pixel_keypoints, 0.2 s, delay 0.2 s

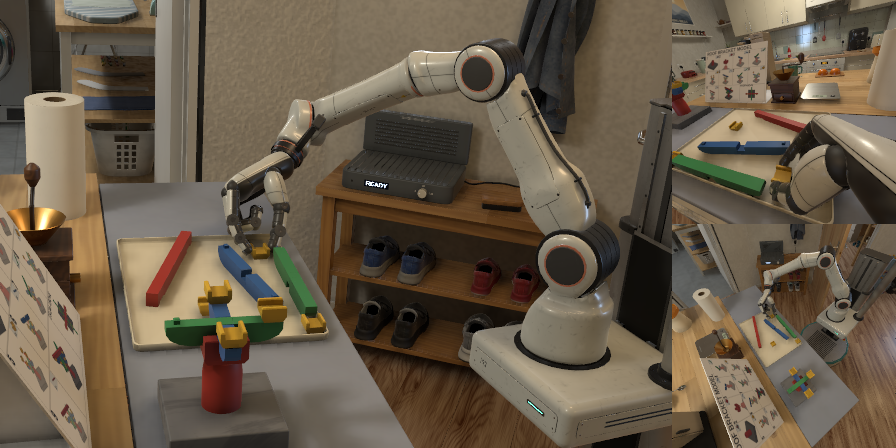R -140 37 1791, 15 93 -33, -95 4 -30, 12, tips 21 43 177, 22 92 178, 9 61 100, -14 57 89, -30 57 80. Base. Camera 709, 7 -93 -35

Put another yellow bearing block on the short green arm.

R416435499429524498418525500t501509498i501491498m500500494r500501495l500501496 B500500500
